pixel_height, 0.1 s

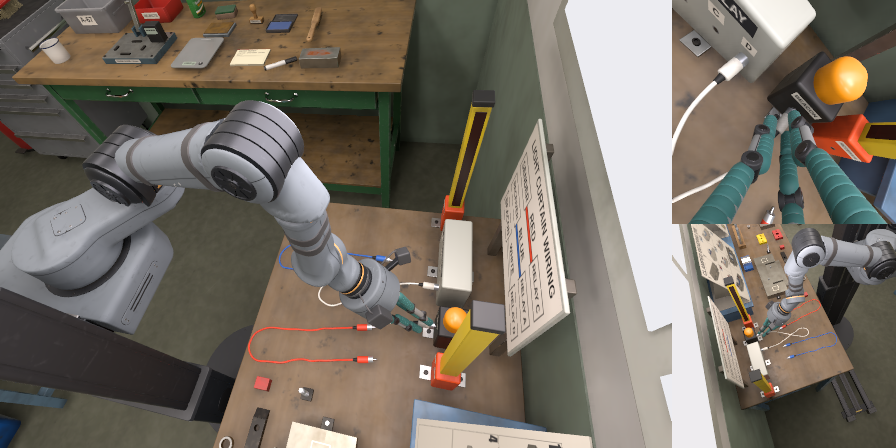R 83 730 219, 59 79 -14, 77 -61 -18, 17. Base. Camera 794, -11 83 54, 99 13 0

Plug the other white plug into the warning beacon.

R427321066499500498483 B500500500
